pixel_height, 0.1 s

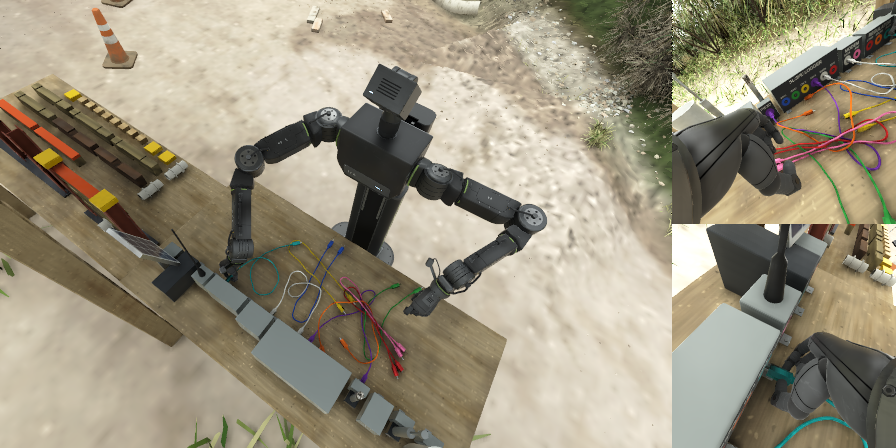R -287 1147 444, 10 88 -46, -75 37 55, 3, tips 14 27 90, 16 49 91, 6 38 52, -9 36 47, -19 35 43. L 333 1011 326, -20 97 16, 63 1 78, 16, tips 14 -20 90, 14 -59 91, 5 -36 62, -9 -34 56, -18 -33 50. Base. Camera 1182, 8 85 52, 100 -9 0

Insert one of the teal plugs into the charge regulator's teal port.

R229280036500500500497t504521487i505478483m500500500r500500500l500500500 L408304171500500500501t500500500i500500500m500500500r500500499l501500499 B500500500
